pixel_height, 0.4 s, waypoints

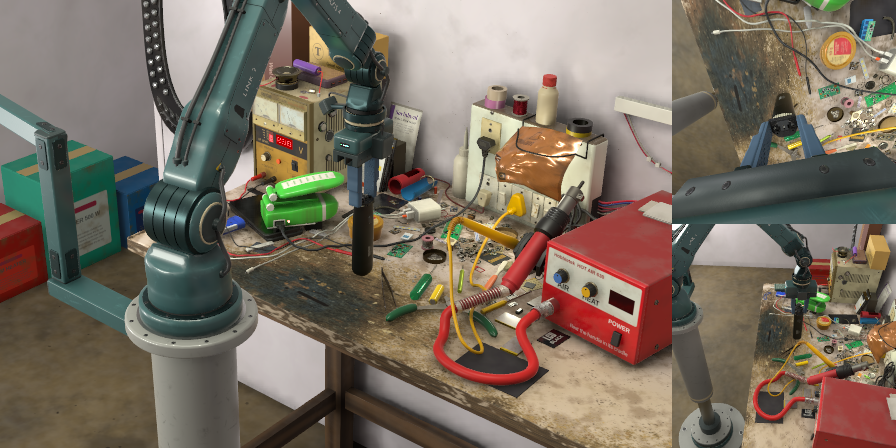R 50 788 1670, 0 100 0, 56 0 83, 36. Camera 940, 0 45 89, 100 -1 0

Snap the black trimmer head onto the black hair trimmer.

R362195149500500500464
